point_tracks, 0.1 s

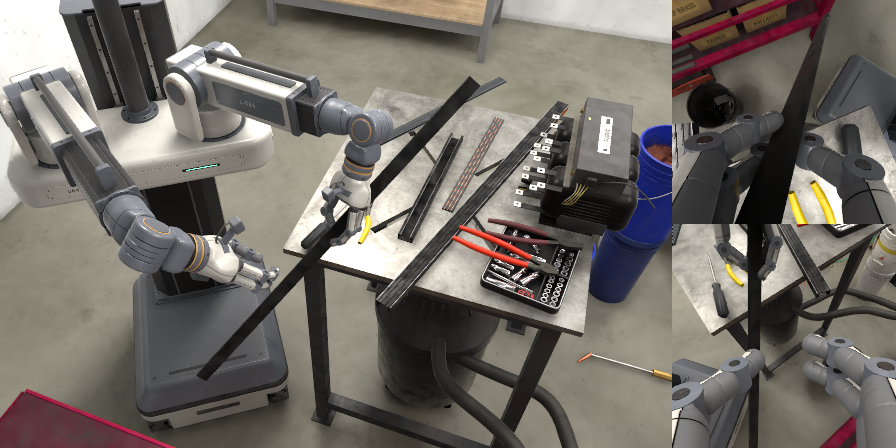R -132 76 1057, 60 19 78, 56 60 -57, 29, tips 0 -24 145, 12 23 147, -12 23 146. L -1 25 1209, -27 83 49, -69 -52 50, 0, tips 0 5 143, 12 -8 146, -12 2 143. Camera 1010, -2 -69 -73
0: (210.2, 255.8, 0.963)
1: (254.7, 256.7, 1.071)
2: (268.2, 274.2, 1.043)
3: (0.000, -0.024, 0.145)
4: (0.012, 0.023, 0.147)
5: (-0.012, 0.023, 0.146)
10: (351.0, 184.8, 1.150)
11: (331.1, 232.6, 1.214)
12: (337.8, 237.7, 1.204)
13: (0.000, 0.005, 0.143)
14: (0.012, -0.008, 0.146)
15: (-0.012, 0.002, 0.143)

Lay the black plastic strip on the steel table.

0: (211.7, 254.0, 0.985)
1: (260.2, 255.3, 1.086)
2: (271.1, 270.3, 1.059)
3: (0.000, -0.021, 0.145)
4: (0.012, 0.020, 0.146)
5: (-0.012, 0.021, 0.146)
10: (351.2, 184.4, 1.150)
11: (331.2, 232.3, 1.214)
12: (337.9, 237.5, 1.204)
13: (0.000, -0.003, 0.140)
14: (0.012, 0.009, 0.137)
15: (-0.012, 0.008, 0.140)
